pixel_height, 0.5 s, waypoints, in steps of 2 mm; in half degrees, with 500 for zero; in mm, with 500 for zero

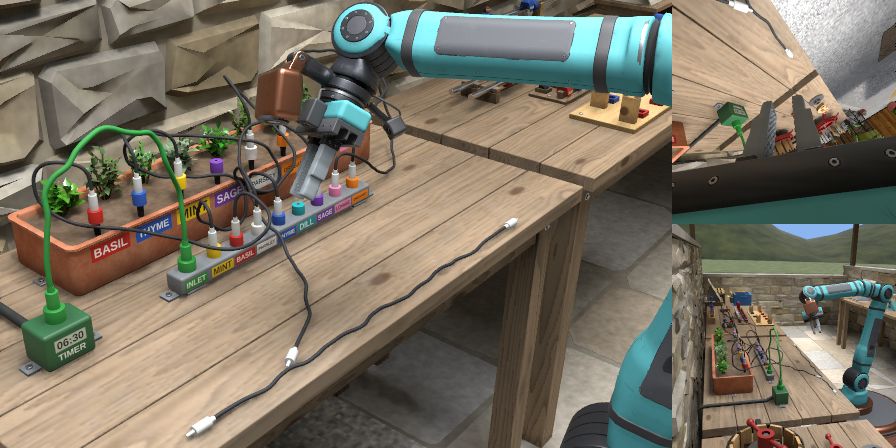R -38 475 1017, -38 76 -53, 48 -33 -81, 19. Camera 1527, 0 46 89, 100 -1 0

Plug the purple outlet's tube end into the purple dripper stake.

R294262476499433530500
